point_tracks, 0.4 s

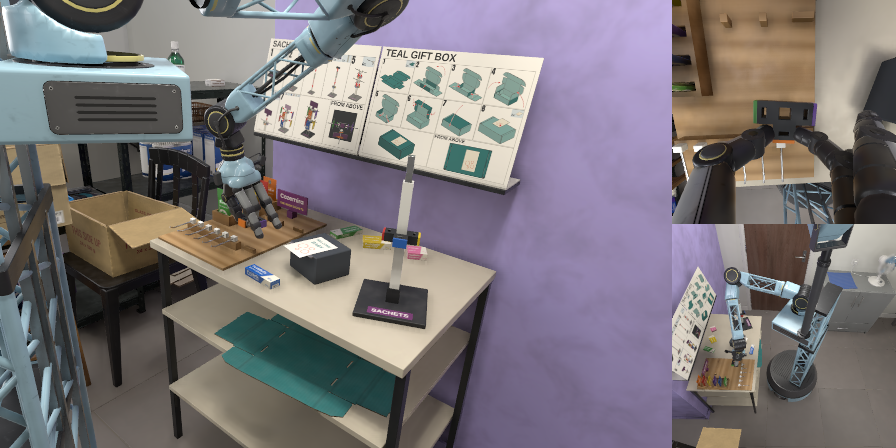R -253 -18 1230, 6 88 48, 74 28 -61, 23, tips 0 -25 175, 30 103 173, 0 22 177, -30 99 175. Base. Camera 552, 7 -93 -37
0: (236.0, 176.0, 1.173)
1: (238.5, 214.2, 1.243)
2: (248.2, 218.5, 1.217)
3: (0.000, -0.025, 0.175)
4: (0.030, 0.103, 0.173)
5: (0.000, 0.022, 0.177)
6: (-0.030, 0.099, 0.175)
base: (0.000, 0.000, 0.000)

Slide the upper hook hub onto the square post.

0: (260.9, 154.2, 1.092)
1: (262.8, 197.1, 1.158)
2: (270.7, 199.6, 1.142)
3: (0.000, -0.003, 0.166)
4: (0.030, 0.109, 0.170)
5: (0.000, -0.010, 0.163)
6: (-0.030, 0.098, 0.176)
